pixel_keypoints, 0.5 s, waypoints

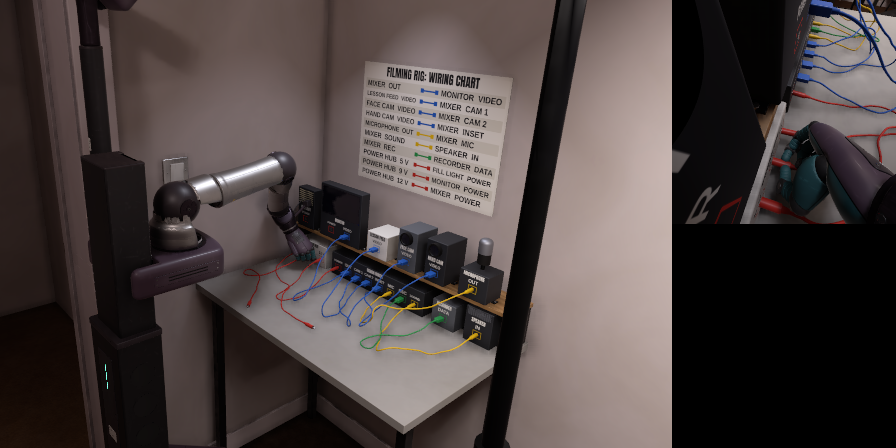R -101 126 2081, 13 64 76, 58 57 -58, 0, tips 15 37 106, 18 55 109, 7 43 63, -10 41 58, -20 38 54. Base. Camera 858, 5 -94 -34

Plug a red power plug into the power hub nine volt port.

R465520499t508525481i507471474m500500500r500500499l501500500 B500500500
